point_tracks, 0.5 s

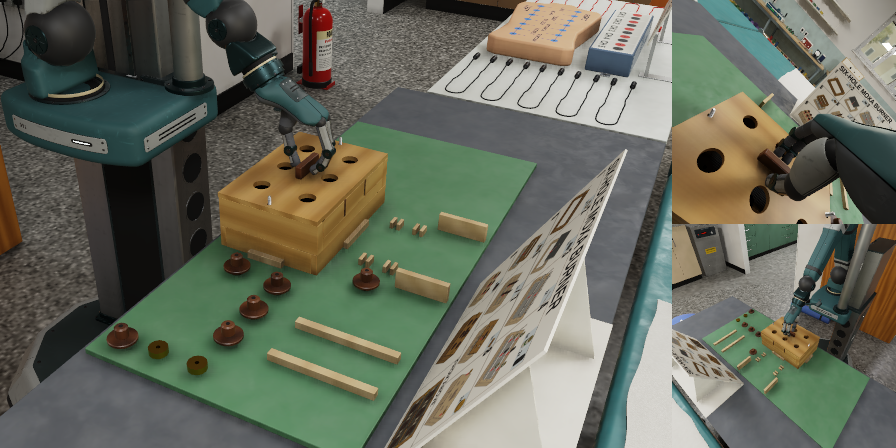R -47 -99 1177, 0 86 52, 89 24 -40, 23, tips 16 28 124, 24 67 125, 7 66 125. Base. Camera 664, 3 -85 -53
0: (303.4, 88.0, 1.115)
1: (293.1, 157.5, 1.186)
2: (317.0, 163.2, 1.169)
3: (0.016, 0.028, 0.124)
4: (0.024, 0.067, 0.125)
5: (0.007, 0.066, 0.125)
base: (0.000, 0.000, 0.000)

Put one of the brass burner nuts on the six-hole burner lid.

0: (290.4, 84.0, 1.076)
1: (278.2, 155.0, 1.150)
2: (307.5, 163.4, 1.125)
3: (0.016, 0.023, 0.124)
4: (0.024, 0.071, 0.125)
5: (0.006, 0.072, 0.125)
